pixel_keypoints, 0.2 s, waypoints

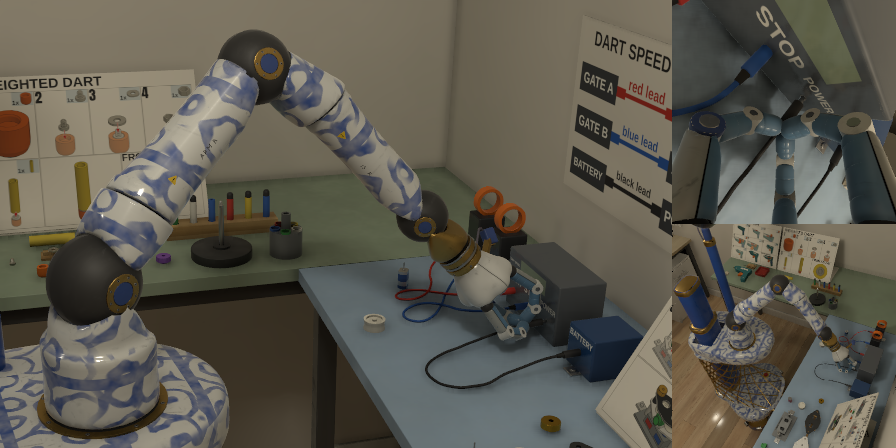R 288 153 1510, 66 65 37, 49 0 -87, 1, tips 0 -10 133, 5 3 130, -8 6 133. Base. Camera 722, 3 -93 -37

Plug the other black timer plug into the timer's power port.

R640578501687647499694648502t500505495i495498497m509494493 B500500500
